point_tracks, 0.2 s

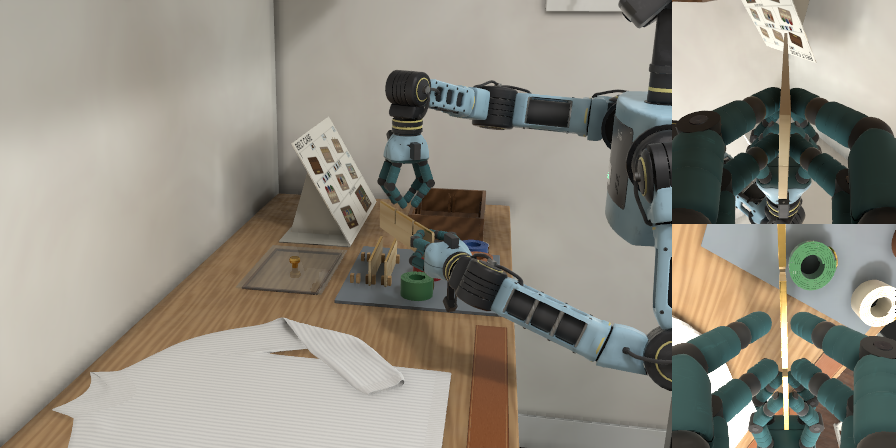R 139 -49 1473, 0 95 30, 95 -9 29, 11, tips 19 -16 130, 19 12 129, -19 13 129, -19 -12 129. L 170 37 1401, -30 -28 91, -95 10 -29, 0, tips 19 8 130, 19 -7 131, -19 -7 131, -19 7 131. Base. Camera 629, 0 -95 -30
0: (405.9, 139.2, 1.436)
1: (397.0, 199.2, 1.468)
2: (411.6, 197.8, 1.477)
3: (0.019, -0.016, 0.130)
4: (0.019, 0.012, 0.129)
5: (-0.019, 0.013, 0.129)
6: (-0.019, -0.012, 0.129)
10: (452.7, 263.4, 1.292)
11: (419.4, 242.9, 1.398)
12: (429.1, 241.9, 1.404)
13: (0.019, 0.008, 0.130)
14: (0.019, -0.007, 0.131)
15: (-0.019, -0.007, 0.131)
16: (-0.019, 0.007, 0.131)
base: (0.000, 0.000, 0.000)

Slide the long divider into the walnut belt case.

0: (406.1, 143.1, 1.438)
1: (397.8, 202.8, 1.471)
2: (411.3, 201.5, 1.479)
3: (0.019, -0.014, 0.129)
4: (0.019, 0.008, 0.128)
5: (-0.019, 0.010, 0.128)
6: (-0.019, -0.008, 0.128)
10: (452.7, 263.3, 1.292)
11: (419.5, 242.9, 1.398)
12: (429.1, 241.8, 1.404)
13: (0.019, -0.010, 0.120)
14: (0.019, 0.023, 0.110)
15: (-0.019, 0.023, 0.110)
16: (-0.019, -0.024, 0.110)
